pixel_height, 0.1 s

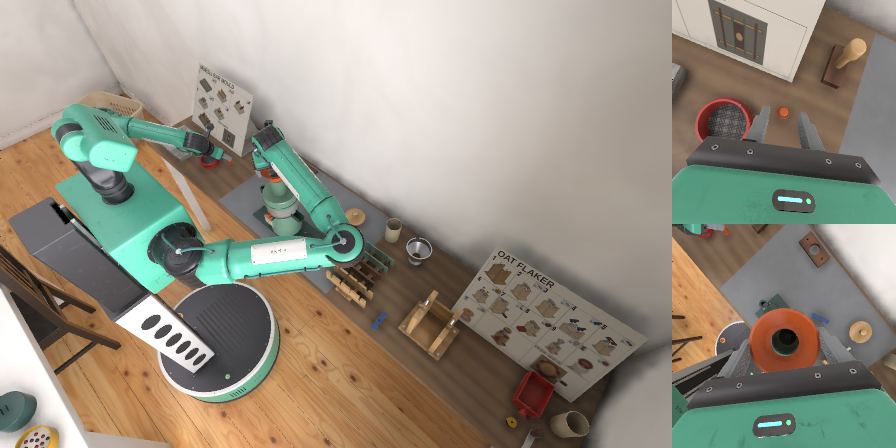R -220 831 824, -11 92 37, 96 -1 29, 93. L -527 1089 1170, 27 83 49, 87 1 -50, 42. Base. Camera 1158, -1 81 58, 100 1 0

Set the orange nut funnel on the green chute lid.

R274169324500500500491 L224155069 B500500500
